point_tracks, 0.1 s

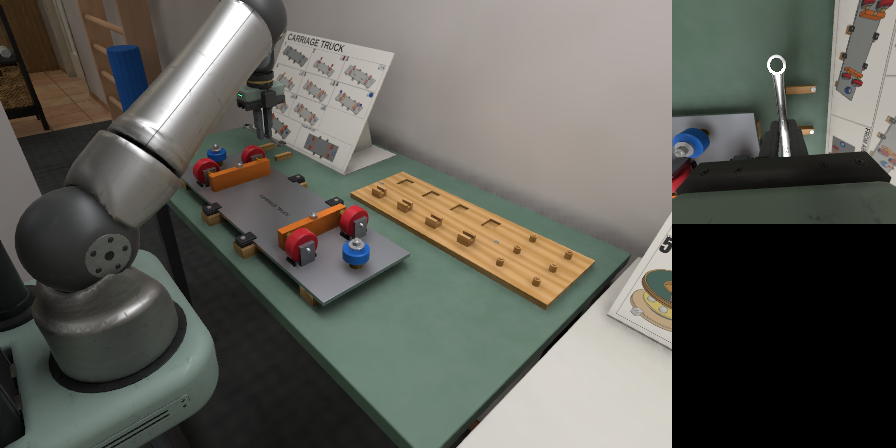R -184 -234 1054, -1 84 55, 75 -35 56, 13. Base. Camera 423, 1 -84 -55
0: (259.2, 84.4, 0.988)
1: (257.8, 133.6, 1.045)
2: (268.7, 130.6, 1.063)
base: (0.000, 0.000, 0.000)

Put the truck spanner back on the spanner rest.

0: (263.1, 88.0, 0.995)
1: (263.3, 136.5, 1.053)
2: (271.2, 133.6, 1.070)
